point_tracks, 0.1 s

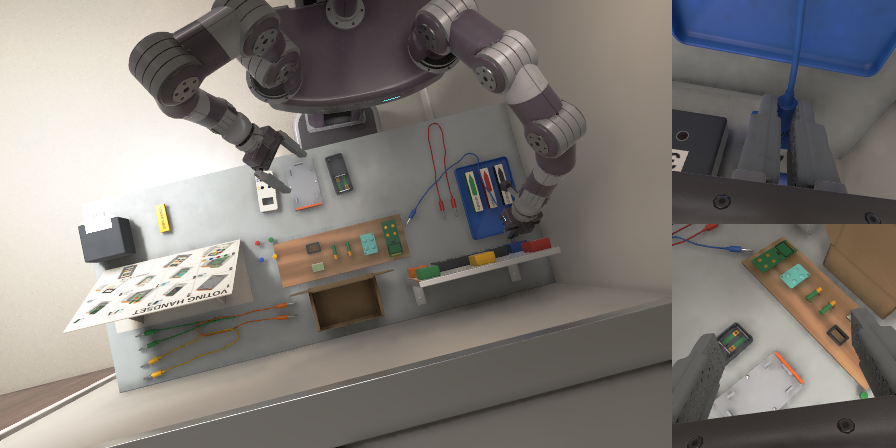R -108 -131 1122, 65 47 60, -35 88 -31, 94. L 514 24 1330, 8 46 89, 97 -24 3, 12. Base. Camera 1396, 1 -9 -100
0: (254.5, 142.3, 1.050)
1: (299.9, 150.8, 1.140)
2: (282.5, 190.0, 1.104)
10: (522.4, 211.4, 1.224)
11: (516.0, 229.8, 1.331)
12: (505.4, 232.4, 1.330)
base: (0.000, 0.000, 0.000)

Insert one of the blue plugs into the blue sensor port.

0: (254.4, 142.5, 1.050)
1: (299.9, 151.0, 1.140)
2: (282.5, 190.2, 1.104)
10: (523.6, 214.2, 1.223)
11: (515.1, 233.3, 1.329)
12: (508.5, 234.9, 1.328)
